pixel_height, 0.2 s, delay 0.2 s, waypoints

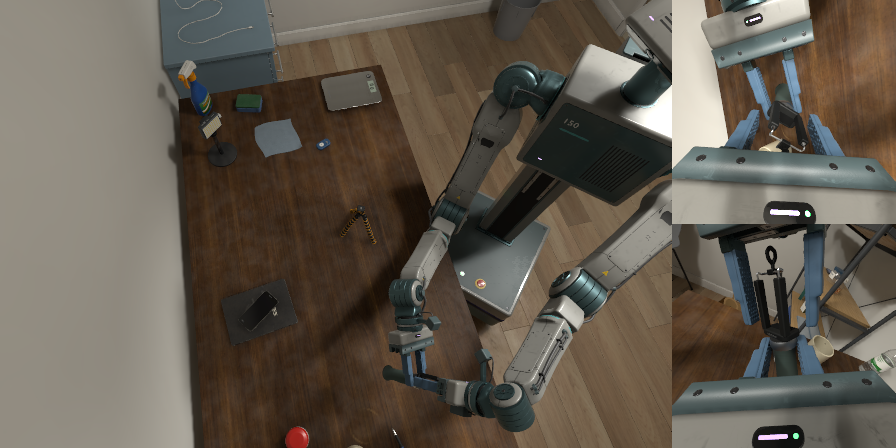R 190 1054 60, 10 35 -93, -81 -51 -28, 32. L 216 1024 47, -59 78 24, 79 61 -5, 62. Camera 1264, -1 91 41, 100 1 0

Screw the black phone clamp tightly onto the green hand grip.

R415377210500500500468 L428383240564415474500
